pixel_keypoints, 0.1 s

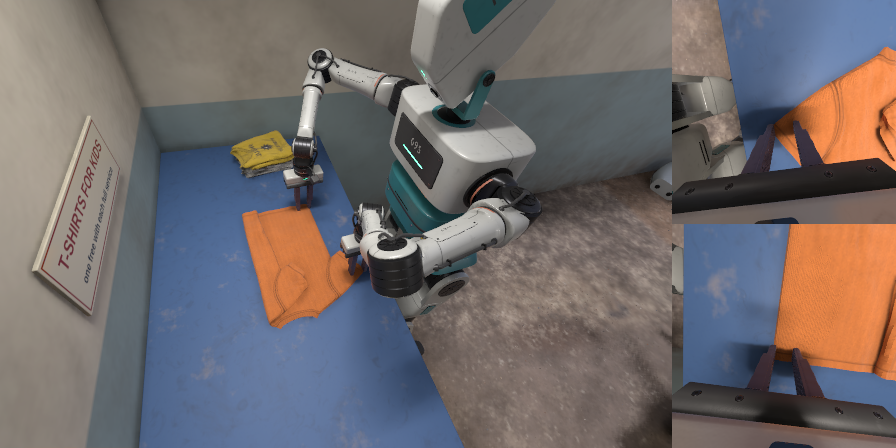R -122 -69 1163, -8 65 75, -93 22 -29, 30. L 70 145 999, -8 65 76, -93 23 -29, 34. Base. Camera 858, 8 -65 -76

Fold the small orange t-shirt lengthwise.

R466436501471470499461473502 L525533500514568502526563499 B500500500
